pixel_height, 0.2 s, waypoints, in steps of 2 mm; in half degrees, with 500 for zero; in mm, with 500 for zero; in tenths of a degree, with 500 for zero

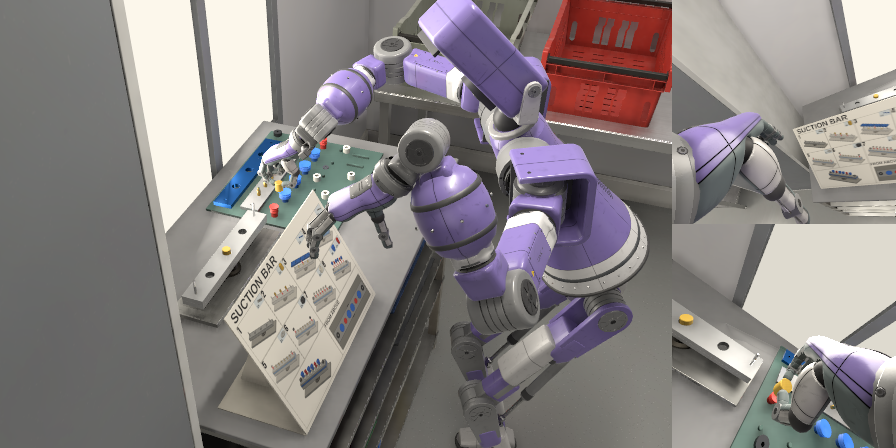R -145 1125 1583, 1 100 0, -94 1 35, 7, tips 18 31 107, 18 61 109, 6 45 63, -10 43 56. L 22 811 983, 0 100 0, 100 0 2, 96, tips 15 12 123, 21 -106 124, 4 -106 125, -13 -107 122. Base. Camera 2033, 0 62 79, 100 0 0

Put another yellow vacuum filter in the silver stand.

R262195455500500501493t500504498i501492496m500500500r500500500 L350242611500500500500 B500500500
